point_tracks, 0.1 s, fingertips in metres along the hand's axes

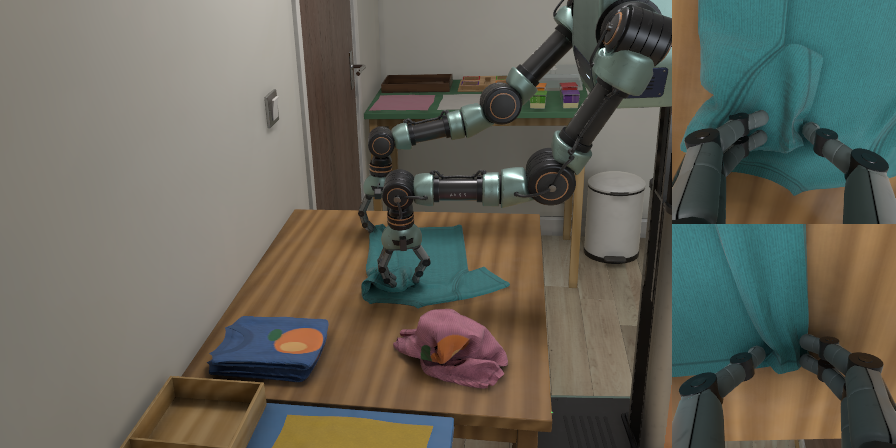R 119 5 2088, 1 93 37, -99 -3 10, 35, tips 0 -28 145, 12 24 147, -12 24 147. L 158 125 1794, 9 85 52, 100 -9 -2, 35, tips 0 28 146, 12 -24 146, -12 -25 147. Base. Camera 861, -7 -92 -39
0: (379.5, 182.9, 2.044)
1: (389.0, 225.3, 2.085)
2: (368.7, 224.6, 2.090)
3 thumb: (0.000, -0.028, 0.145)
4 index: (0.012, 0.024, 0.147)
5 middle: (-0.012, 0.024, 0.147)
10: (400.5, 233.2, 1.732)
11: (414.6, 275.7, 1.794)
12: (390.9, 277.8, 1.795)
13 thumb: (0.000, 0.028, 0.146)
14 index: (0.012, -0.024, 0.146)
15 middle: (-0.012, -0.025, 0.147)
base: (0.000, 0.000, 0.000)

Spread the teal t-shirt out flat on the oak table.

0: (379.5, 182.9, 2.044)
1: (390.9, 225.3, 2.085)
2: (366.8, 224.5, 2.091)
3 thumb: (0.000, -0.031, 0.145)
4 index: (0.012, 0.031, 0.147)
5 middle: (-0.012, 0.031, 0.147)
10: (400.4, 233.1, 1.733)
11: (416.7, 275.5, 1.794)
12: (388.8, 277.9, 1.795)
13 thumb: (0.000, 0.032, 0.146)
14 index: (0.012, -0.031, 0.146)
15 middle: (-0.012, -0.031, 0.147)
